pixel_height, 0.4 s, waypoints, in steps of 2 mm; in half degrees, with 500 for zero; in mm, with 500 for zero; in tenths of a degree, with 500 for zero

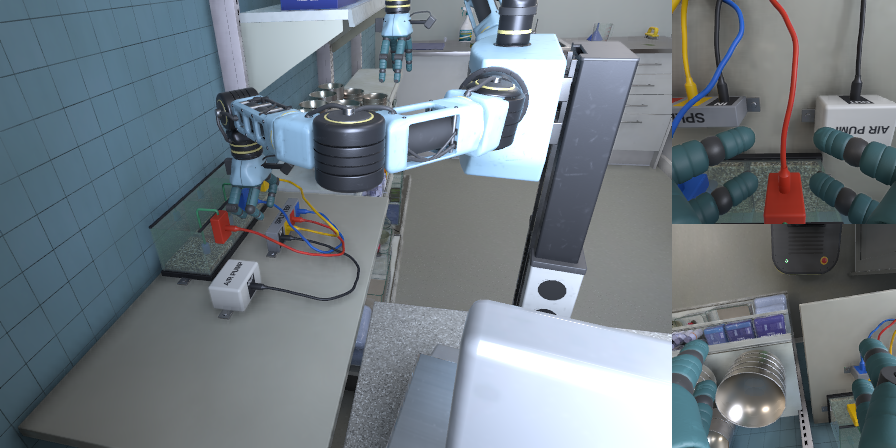R 142 220 1109, 0 100 0, -36 0 -93, 112, tips 19 -66 131, 19 66 131, -19 66 131, -19 -66 131. L -181 421 752, 0 100 0, -24 0 -97, 37, tips 19 26 111, 19 -26 111, -19 -26 111, -19 26 111. Base. Camera 1465, -2 51 86, 100 5 0

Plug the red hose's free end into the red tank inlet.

R395070623 L267200540500499499499t500500500i500500500m500500500r500500500 B500500500
